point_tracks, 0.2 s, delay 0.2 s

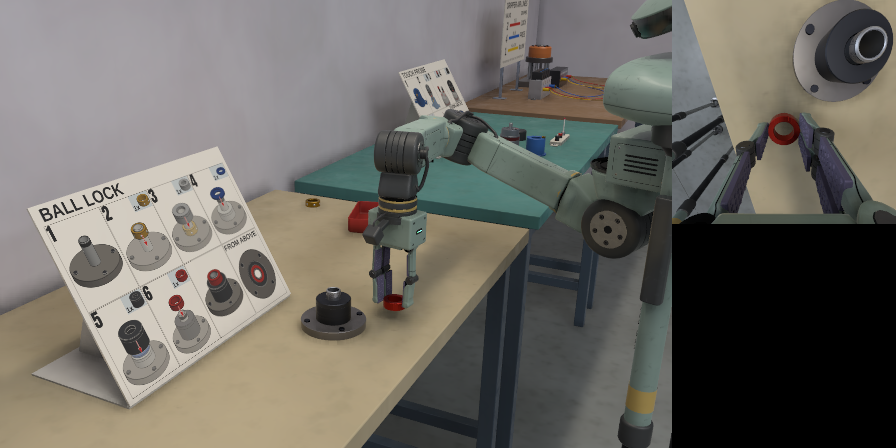R 101 117 1250, 0 94 33, -80 -20 57, 38. Base. Camera 1423, 0 -95 -32
0: (396.1, 225.4, 1.211)
1: (408.6, 296.1, 1.234)
2: (380.0, 287.5, 1.267)
base: (0.000, 0.000, 0.000)

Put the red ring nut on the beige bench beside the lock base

0: (395.8, 237.8, 1.218)
1: (405.9, 307.5, 1.242)
2: (382.1, 299.4, 1.272)
